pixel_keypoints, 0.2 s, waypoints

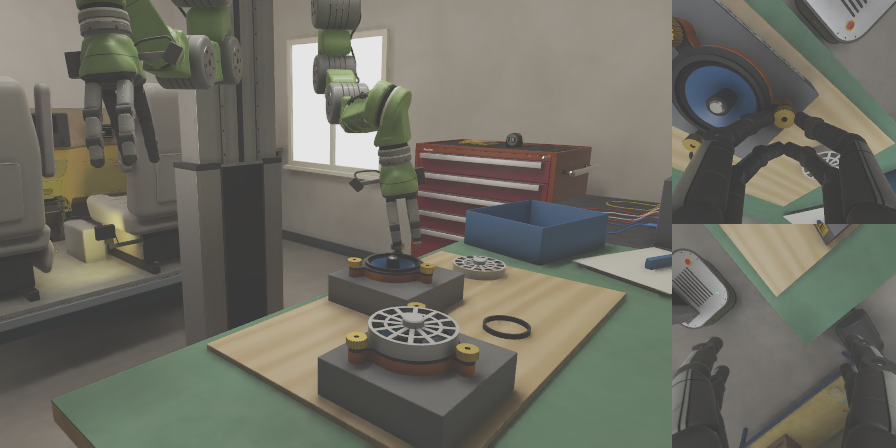R -273 -91 655, 12 98 15, 17 13 -98, 126, tips 18 -74 147, 18 74 147, -18 74 147, -18 -74 147. L 135 31 947, 17 96 22, 9 -24 97, 18, tips 18 17 147, 18 -17 146, -18 -6 143, -18 7 142. Base. Camera 351, 1 -97 -23

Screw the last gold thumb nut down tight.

R276256500r500500500 L561431502571523482565527501t500487495i500518493m500504497r500495498 B500500500
